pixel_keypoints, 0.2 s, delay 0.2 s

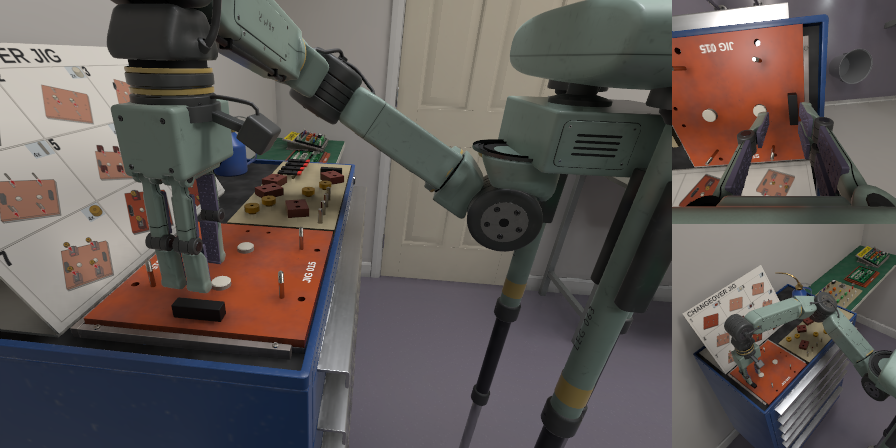R -134 34 348, -3 90 43, -20 41 -89, 38. Base. Camera 260, 3 -90 -43

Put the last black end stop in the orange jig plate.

R400332747430468713385501716 B500500500
